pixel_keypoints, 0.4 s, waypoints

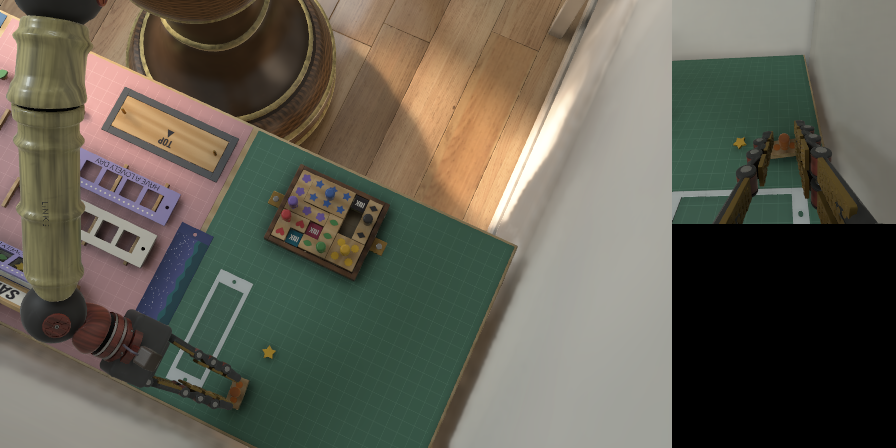R -170 240 1220, 71 46 53, -42 89 -20, 27. Base. Camera 1310, 1 -22 -98

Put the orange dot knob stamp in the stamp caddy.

R327699511399723510385767510 B500500500
